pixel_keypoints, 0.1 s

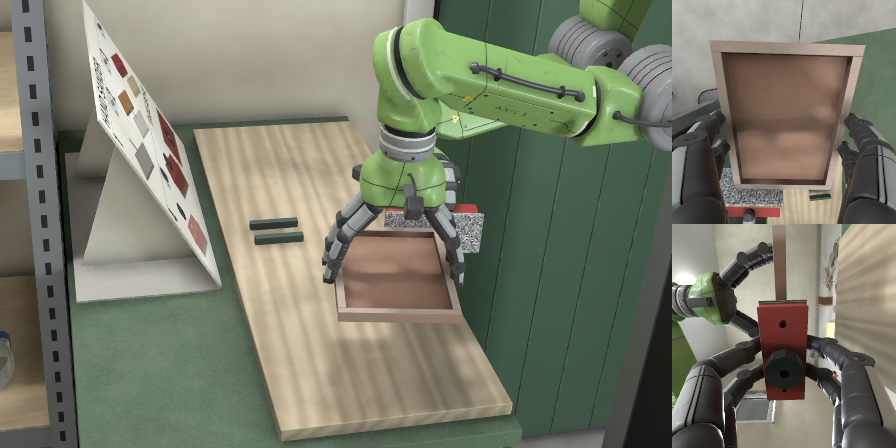R 120 -2 1394, 6 53 -85, -6 85 52, 39, tips 18 -27 145, 18 28 146, -18 28 146, -18 -27 145. L 66 48 1286, -6 86 51, -100 -3 -8, 126, tips 18 73 146, 18 -71 147, -18 -71 146, -18 73 146. Base. Camera 870, 6 -85 -52

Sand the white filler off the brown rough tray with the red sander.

R537425494548472497544517491t500534484i501452473m501452474r500546475 L564425502497560502612563502t500462505i500564498m500563499r500425495 B500500500
